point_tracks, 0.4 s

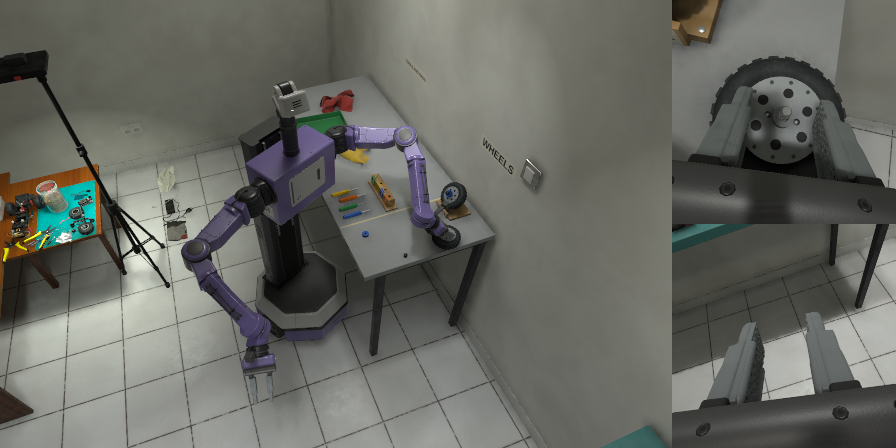R -218 521 1361, 14 97 -17, -99 13 -9, 36. L 469 29 1919, 64 28 71, 39 68 -62, 50. Base. Camera 1523, -2 -66 -75
0: (257.6, 355.9, 1.381)
1: (271.5, 395.4, 1.364)
2: (252.9, 398.5, 1.358)
10: (432.2, 221.9, 1.833)
11: (450.6, 235.6, 1.897)
12: (441.6, 224.2, 1.941)
base: (0.000, 0.000, 0.000)

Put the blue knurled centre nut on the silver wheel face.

0: (257.4, 355.9, 1.381)
1: (271.4, 395.4, 1.364)
2: (252.7, 398.5, 1.358)
10: (415.6, 219.5, 1.802)
11: (433.2, 235.3, 1.869)
12: (424.9, 223.3, 1.912)
